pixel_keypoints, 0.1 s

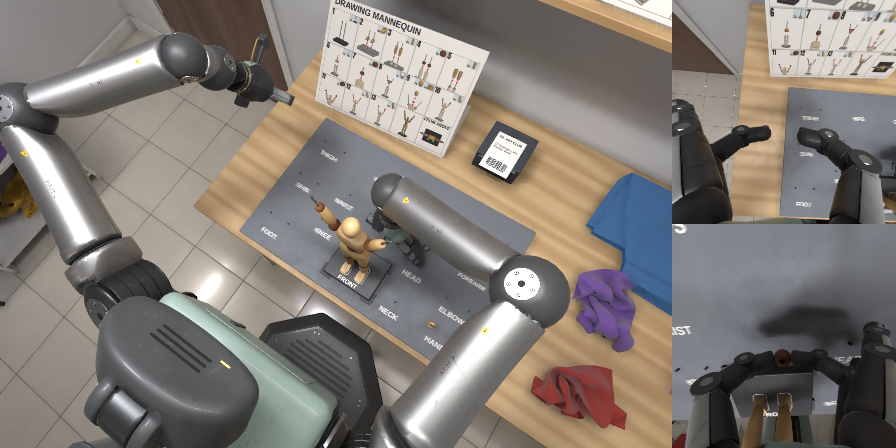R 136 31 1030, 8 31 95, 82 52 -25, 14, tips 0 -18 129, 23 91 139, 0 14 130, -23 87 141. L -136 -307 950, 36 -12 93, 82 51 -25, 26, tips 0 23 129, 23 -100 132, 0 -21 131, -23 -103 129. Base. Camera 1049, -9 -32 -94

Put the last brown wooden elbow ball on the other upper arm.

R575495463567516466574522469t500502499i500498501m500496498r500498501 L413286500450309499432295501t500500500i500496496m500500500r500500500
